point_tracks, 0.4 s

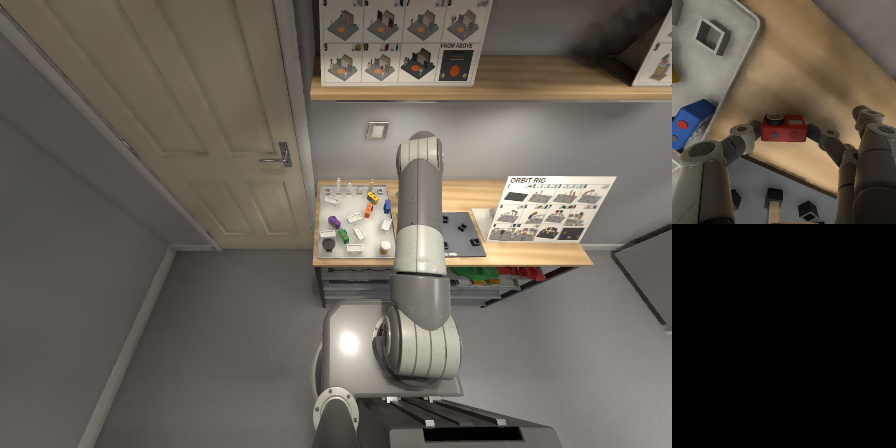R 358 -142 1119, 2 53 85, 85 -45 26, 54, tips 0 -40 176, 30 98 176, 0 37 178, -30 95 176. Base. Camera 897, 0 -55 -84
0: (413.5, 177.5, 1.017)
1: (401.1, 197.5, 1.109)
2: (412.7, 191.2, 1.129)
3: (0.000, -0.040, 0.176)
4: (0.030, 0.098, 0.176)
5: (0.000, 0.037, 0.178)
6: (-0.030, 0.095, 0.176)
base: (0.000, 0.000, 0.000)

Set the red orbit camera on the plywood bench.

0: (413.5, 177.5, 1.017)
1: (399.9, 198.1, 1.108)
2: (413.8, 190.6, 1.131)
3: (0.000, -0.050, 0.176)
4: (0.030, 0.111, 0.168)
5: (0.000, 0.047, 0.178)
6: (-0.030, 0.109, 0.168)
